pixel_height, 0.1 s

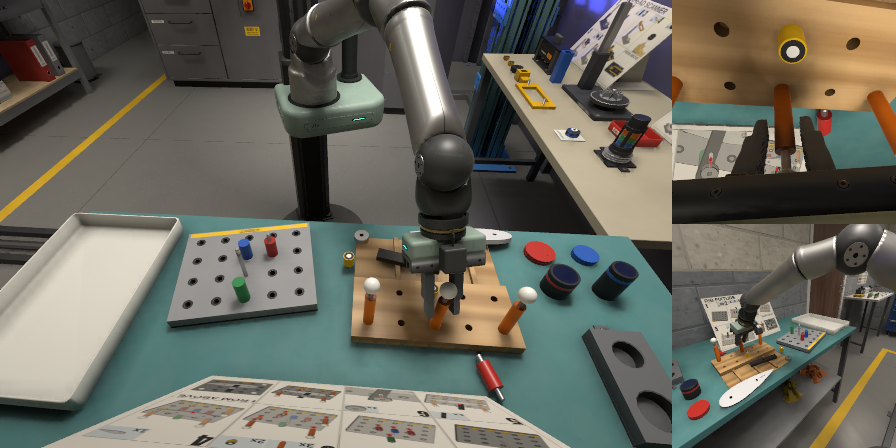R 159 458 279, 6 88 -47, 99 -1 13, 29. Base. Camera 538, -1 70 71, 100 1 0

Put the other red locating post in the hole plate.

R441305080500500500471 B500500500
